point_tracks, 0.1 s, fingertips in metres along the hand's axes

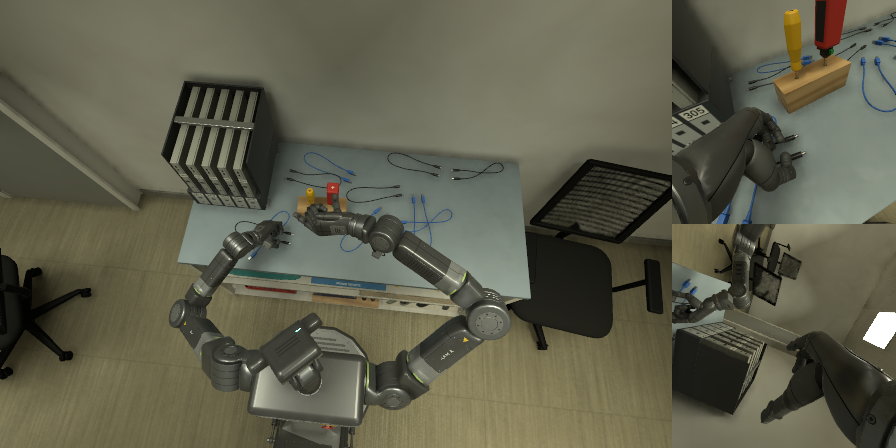R -55 -47 975, -43 -64 63, -89 43 -17, 72, tips 15 -12 123, 16 106 124, 6 44 74, -10 40 66, -22 39 60. L -210 55 1370, 41 41 82, -21 91 -35, 7, tips 17 -31 105, 18 -62 107, 6 -43 74, -10 -40 66, -22 -39 59. Base. Camera 1354, 1 -36 -93
0: (333.8, 235.0, 0.899)
1: (329.9, 198.4, 0.982)
2: (299.4, 212.8, 0.967)
3 thumb: (0.015, -0.012, 0.123)
4 index: (0.016, 0.106, 0.124)
5 middle: (0.006, 0.044, 0.074)
6 ring: (-0.010, 0.040, 0.066)
7 little: (-0.022, 0.039, 0.060)
10: (261.8, 224.7, 1.272)
11: (279.0, 240.7, 1.366)
12: (280.8, 234.1, 1.375)
13 thumb: (0.017, -0.031, 0.105)
14 index: (0.018, -0.062, 0.107)
15 middle: (0.006, -0.043, 0.074)
16 ring: (-0.010, -0.040, 0.066)
17 little: (-0.022, -0.039, 0.059)
base: (0.000, 0.000, 0.000)

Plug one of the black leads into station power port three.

0: (333.8, 235.0, 0.899)
1: (329.8, 198.5, 0.982)
2: (299.4, 212.8, 0.967)
5 middle: (0.006, 0.043, 0.074)
6 ring: (-0.011, 0.040, 0.066)
10: (263.8, 226.1, 1.283)
11: (280.5, 242.4, 1.376)
12: (282.7, 234.8, 1.387)
13 thumb: (0.017, -0.028, 0.106)
14 index: (0.017, -0.066, 0.108)
16 ring: (-0.010, -0.040, 0.067)
17 little: (-0.021, -0.039, 0.060)
